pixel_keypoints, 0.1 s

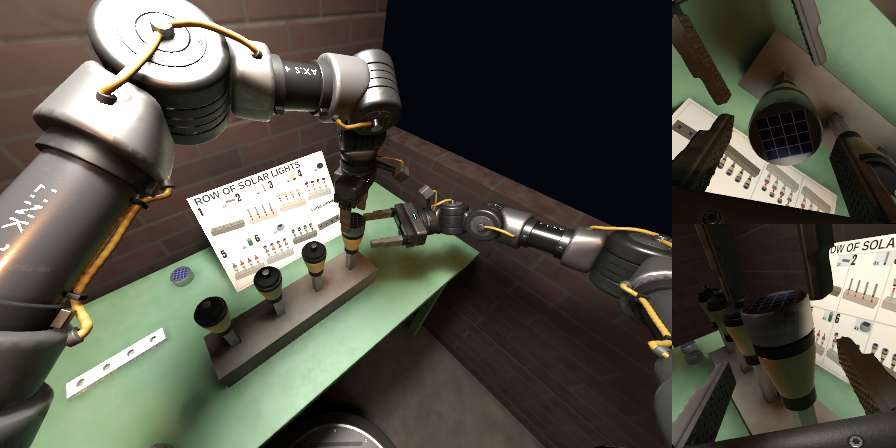R 89 13 604, -99 14 -4, -13 -70 70, 80. L 42 -20 565, 0 70 71, -47 63 -62, 76. Base. Camera 661, 0 -70 -71

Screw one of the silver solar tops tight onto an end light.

R581496501539529501530486501 L520420501508506500525468501 B500500500
